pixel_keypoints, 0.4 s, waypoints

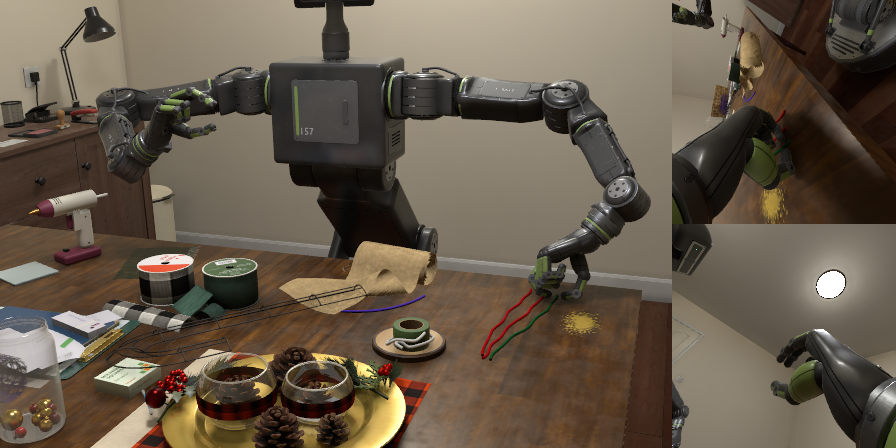R -249 -212 1592, 93 8 -37, -4 -95 -30, 29, tips 15 25 124, 24 69 125, 6 69 125, -10 40 66, -22 39 60. L 400 141 1480, -14 98 -12, 93 9 -37, 5, tips 18 -33 106, 18 -62 107, 6 -43 73, -10 -41 63, -21 -39 58. Camera 580, -3 -96 -29

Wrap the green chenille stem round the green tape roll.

R322335500374354499372321500t500500500i500500500m500499500r500500499l500500500 L723520501725618500708614501t500500501i499498501m500499501r500500503l500500501
